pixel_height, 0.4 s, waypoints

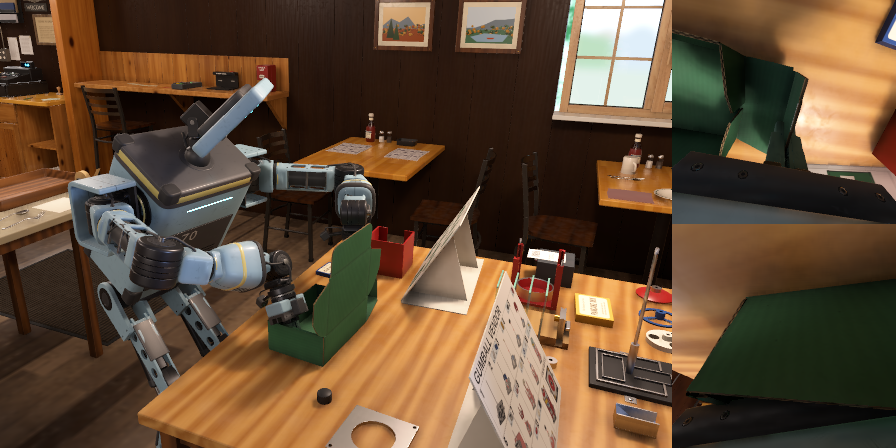R -81 739 1153, 32 86 -39, 45 22 87, 5. L 61 681 1410, 3 100 4, 47 -5 88, 2. Base. Camera 759, 0 34 94, 100 -1 0

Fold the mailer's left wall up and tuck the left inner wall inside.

R298354000501501497503 L347273113506500498498 B500500500
